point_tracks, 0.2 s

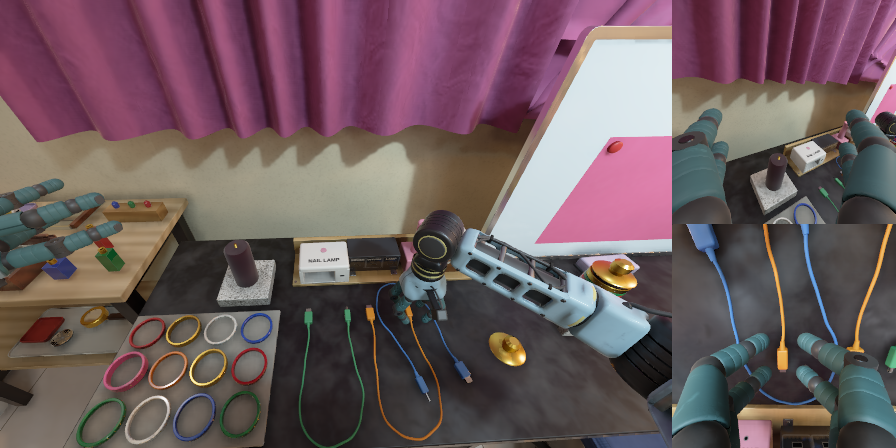R 169 190 567, 0 77 63, -100 4 -6, 25, tips 19 -21 131, 19 21 131, -19 21 131, -19 -21 131. L -326 -22 326, 51 -51 69, 85 20 -48, 112, tips 19 66 131, 19 -66 131, -19 -66 131, -19 66 131. Base. Camera 557, 0 -75 -66
0: (424.0, 274.2, 0.491)
1: (422.1, 309.0, 0.568)
2: (401.8, 310.3, 0.565)
3: (0.019, -0.021, 0.131)
4: (0.019, 0.021, 0.131)
5: (-0.019, 0.021, 0.131)
6: (-0.019, -0.021, 0.131)
10: (-76.7, 264.1, 0.243)
11: (98.2, 215.0, 0.295)
12: (59.0, 197.3, 0.358)
13: (0.019, 0.066, 0.131)
14: (0.019, -0.066, 0.131)
15: (-0.019, -0.066, 0.131)
16: (-0.019, 0.066, 0.131)
base: (0.000, 0.000, 0.000)

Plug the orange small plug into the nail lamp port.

0: (423.3, 282.4, 0.502)
1: (421.6, 315.4, 0.579)
2: (401.6, 316.7, 0.577)
10: (-76.3, 264.1, 0.244)
11: (98.3, 215.0, 0.295)
12: (59.0, 197.2, 0.358)
